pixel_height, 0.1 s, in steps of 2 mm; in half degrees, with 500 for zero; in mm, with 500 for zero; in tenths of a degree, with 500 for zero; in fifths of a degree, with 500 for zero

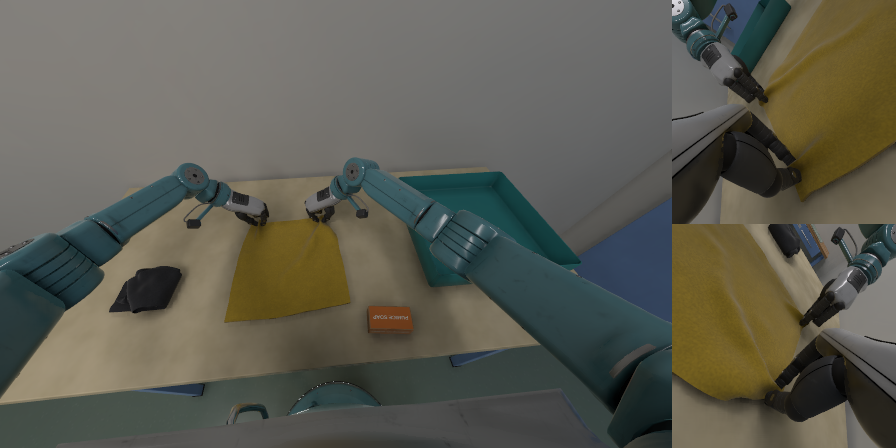R -50 525 452, -3 98 20, -100 -2 -5, 0, tips 18 35 124, 16 55 126, 6 44 67. L -233 526 437, 0 98 20, -99 3 -11, 0, tips 15 -35 124, 17 -54 126, 6 -44 66. Base. Head -5 51. Camera 1346, 0 77 64, 100 0 0

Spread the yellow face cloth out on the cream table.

R320218410500500500526t497483500i499523499m500500507 L257222411500500500525t500517500i497477499m500501507 B500500500
